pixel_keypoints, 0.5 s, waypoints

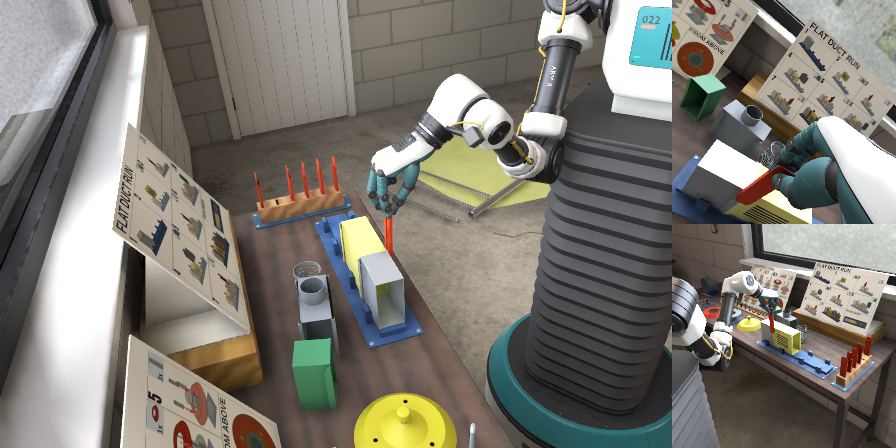R 97 -28 960, -8 86 50, -97 5 -25, 0, tips 14 42 123, 24 51 125, 5 52 124, -10 43 56, -22 42 50. Base. Camera 1521, -10 -82 -56

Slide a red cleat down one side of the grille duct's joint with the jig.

R560398511559488511545489511t506535479i494479488m499484490r500499500l500500501 B500500500
